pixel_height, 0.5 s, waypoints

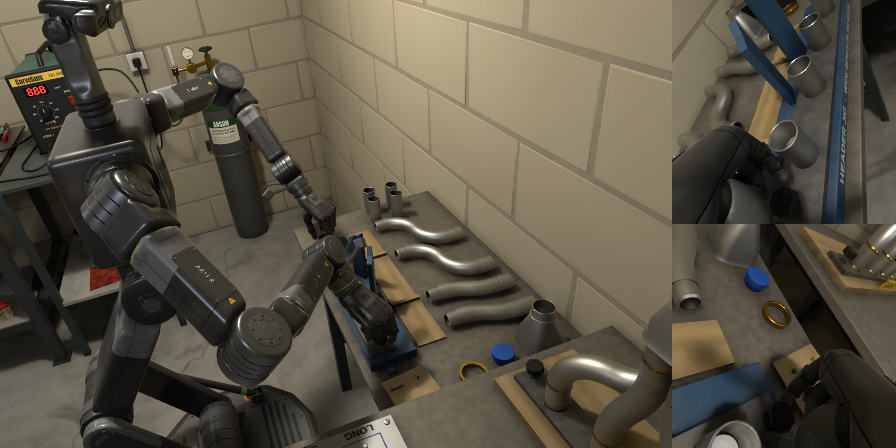R -17 814 807, -1 100 0, 80 1 -60, 14, tips 15 31 123, 14 74 125, 7 45 63, -10 43 56, -22 42 51. L -151 813 1214, 0 100 -1, -79 1 61, 24, tips 15 -19 123, 16 -73 126, 7 -44 72, -10 -40 64, -21 -40 58. Base. Camera 876, -7 53 84, 99 13 0

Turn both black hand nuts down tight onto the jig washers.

R378336062500500500514t500487501i500503501m500499510r501496508l501498506 L321237062500499501504t500502501i499497500m500500503r500500501l500500502 B500500500
